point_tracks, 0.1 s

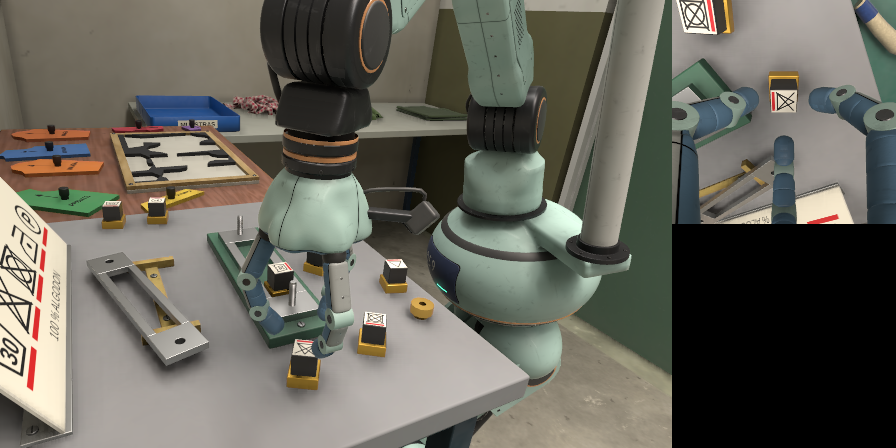R -26 92 431, -8 92 39, -54 29 -79, 44, tips 0 -30 147, 26 15 147, -26 15 146. Base. Camera 323, 8 -92 -39
0: (315.4, 201.0, 0.384)
1: (326.0, 306.6, 0.456)
2: (285.7, 338.2, 0.405)
3: (0.000, -0.030, 0.147)
4: (0.026, 0.015, 0.147)
5: (-0.026, 0.015, 0.146)
base: (0.000, 0.000, 0.000)

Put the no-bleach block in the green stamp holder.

0: (313.9, 205.2, 0.386)
1: (324.7, 309.7, 0.458)
2: (284.6, 341.5, 0.407)
